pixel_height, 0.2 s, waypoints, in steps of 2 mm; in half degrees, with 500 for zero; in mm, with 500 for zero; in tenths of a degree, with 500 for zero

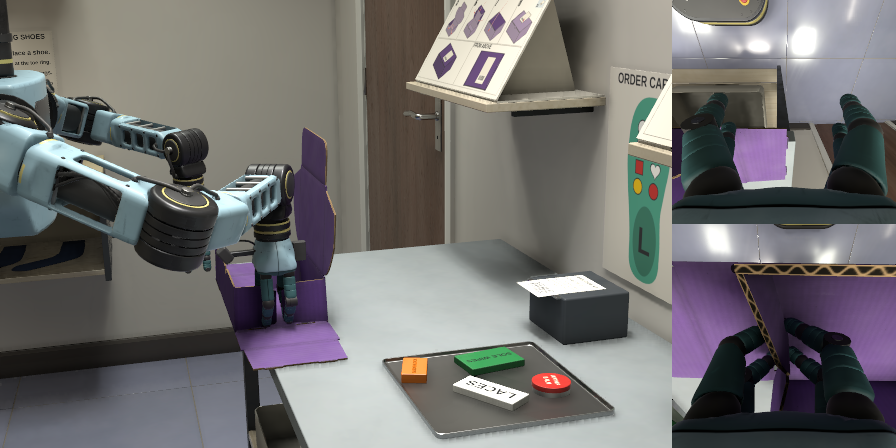R -113 508 1429, 1 100 0, -25 1 97, 0, tips 19 -8 131, 19 7 130, -19 8 130, -19 -6 130. L -298 495 1765, 0 100 6, -23 -5 97, 112, tips 19 66 131, 19 -66 131, -19 -66 131, -19 67 131. Base. Camera 1326, -1 24 97, 100 3 0

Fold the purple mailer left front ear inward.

R276320404500500501500t500509497i500489495m500490496r500511496 L195261413500500501500t500499500i500500500m500500500r500500500 B500500500
